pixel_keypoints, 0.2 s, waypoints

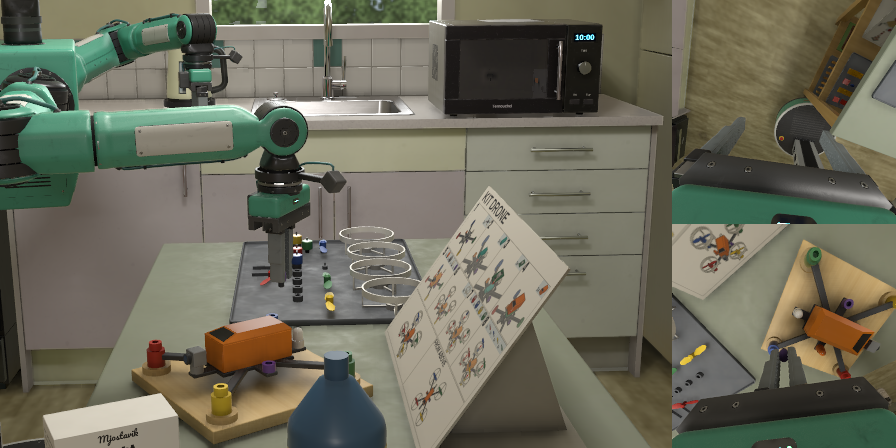R -79 69 1421, 0 97 24, -37 23 -90, 12. L -316 -241 2291, 0 97 24, 25 23 -94, 110. Base. Camera 1341, -1 -97 -24

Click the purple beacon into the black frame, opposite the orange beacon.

R438457461443581458437587465 L362267500 B500500500
